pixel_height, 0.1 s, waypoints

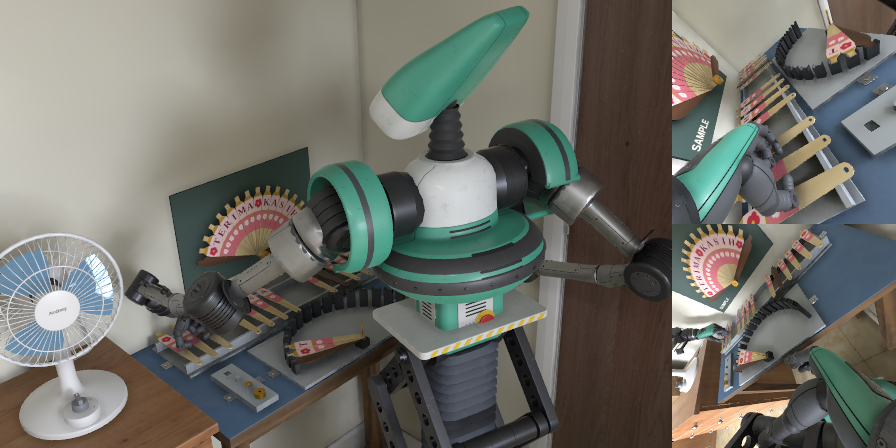R 176 907 1464, -79 23 -57, -40 53 75, 96, tips 15 -12 123, 21 106 124, 4 106 125, -13 107 122, -28 104 102. L -391 993 1501, 1 100 -1, -72 0 -69, 18, tips 17 -24 107, 17 -70 108, 6 -43 74, -10 -40 66, -21 -39 59. Base. Camera 1015, -2 42 91, 100 6 0

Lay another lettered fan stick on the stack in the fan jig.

R435309108500500500500i500500500r500500500 L197344020500500500500i500499500m500500500r500500500l500500500 B500500500
